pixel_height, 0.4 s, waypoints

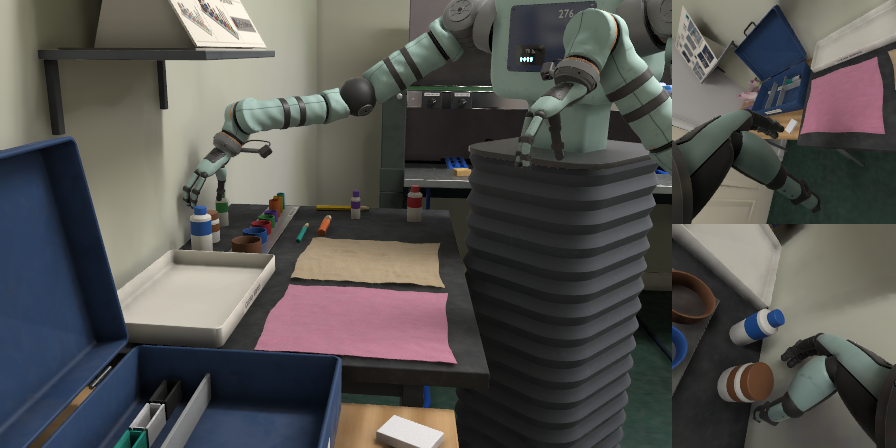R -284 318 1357, -20 97 15, -60 0 -80, 66, tips 13 0 104, 18 79 105, 3 78 105. L 312 155 951, 0 100 0, 77 0 64, 81, tips 13 10 103, 18 -89 104, 3 -90 105. Base. Camera 413, 0 26 96, 100 0 0

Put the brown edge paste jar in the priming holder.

R204200092500500500501t500500500i500501501m500500500 L541157258500500500500 B501500501
